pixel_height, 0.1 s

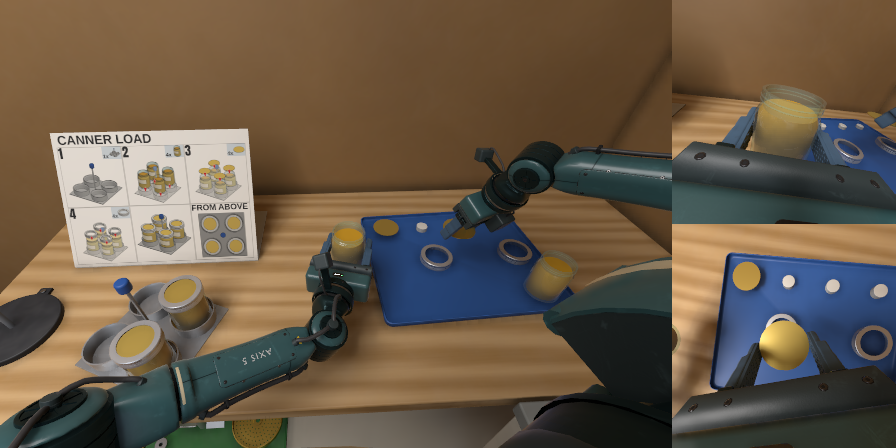R 258 421 483, -18 90 39, 90 -1 43, 64. L 27 434 451, 23 0 97, 97 1 -23, 67. Base. Head -27 40. Camera 546, 0 65 76, 100 0 0

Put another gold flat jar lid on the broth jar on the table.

R442228144499480500494 L349242113500500500490 B500500500 E501500
